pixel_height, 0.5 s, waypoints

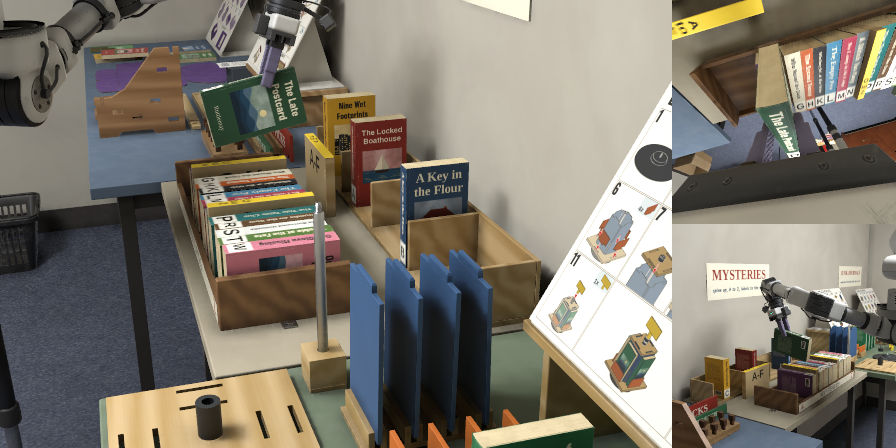R -140 357 1637, -30 94 -17, 26 -10 -96, 28. Base. Camera 630, -1 37 93, 100 2 0

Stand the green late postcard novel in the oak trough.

R250108202491502515489 B500500500
